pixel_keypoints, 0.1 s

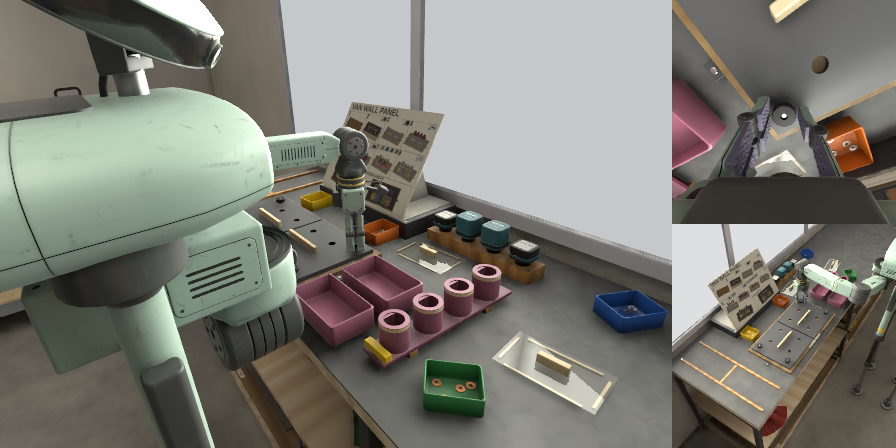R 47 41 1010, 7 91 42, -5 -41 91, 36. Base. Camera 514, -7 -91 -42

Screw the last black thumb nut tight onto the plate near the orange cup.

R515456500524528503512516497 B500500500
